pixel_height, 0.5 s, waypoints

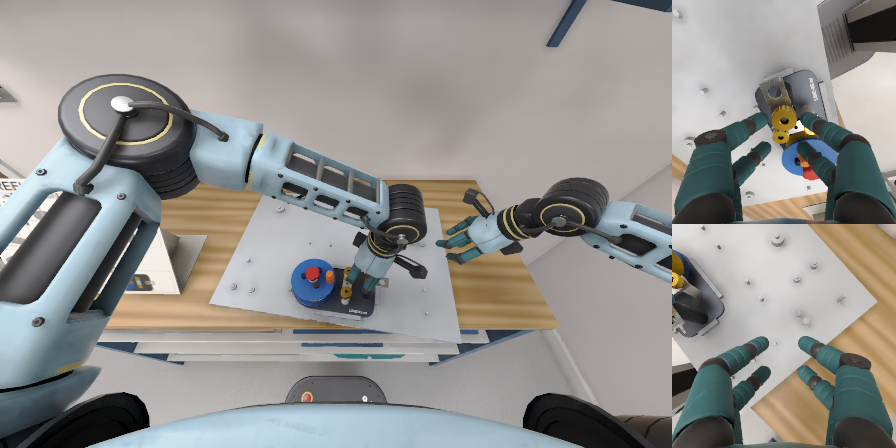R 269 436 288, -30 90 31, 73 1 68, 30, tips 19 -23 131, 19 23 131, -19 23 131, -19 -23 131. L 64 461 226, -13 99 8, -51 0 -86, 32, tips 19 25 131, 19 -24 131, -19 -22 131, -19 23 131. Base. Head 0 52. Camera 581, 0 78 62, 100 0 0

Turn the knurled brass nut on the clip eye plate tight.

R451242145500500500501t500500500i500500500m500500500r500500500 L348259169483487469523t500511500i500488500m500487500r500513500 B500500500
